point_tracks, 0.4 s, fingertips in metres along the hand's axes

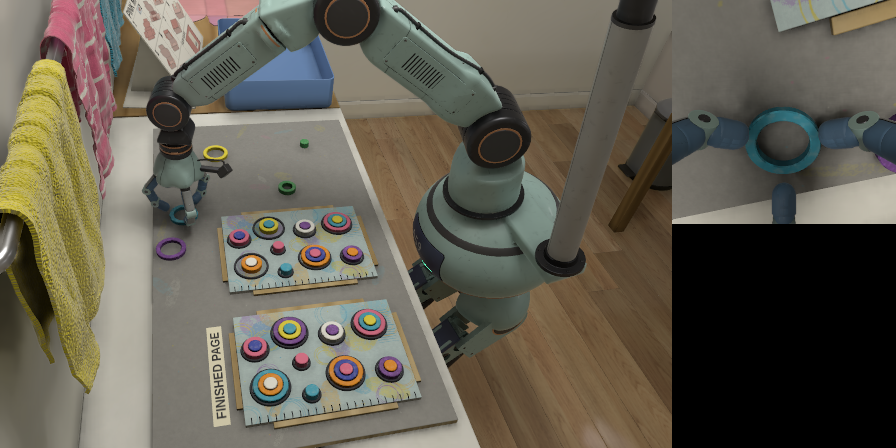R -312 -27 1179, -10 73 68, -54 53 -65, 53, tips 0 -34 135, 30 17 136, -30 17 135. Base. Camera 839, 9 -73 -68
0: (176.8, 162.5, 1.098)
1: (194.5, 200.6, 1.202)
2: (169.0, 219.0, 1.155)
3 thumb: (0.000, -0.034, 0.135)
4 index: (0.030, 0.017, 0.136)
5 middle: (-0.030, 0.017, 0.135)
base: (0.000, 0.000, 0.000)

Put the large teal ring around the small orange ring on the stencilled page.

0: (177.4, 167.0, 1.105)
1: (194.9, 204.4, 1.210)
2: (169.6, 222.9, 1.162)
3 thumb: (0.000, -0.035, 0.135)
4 index: (0.031, 0.017, 0.136)
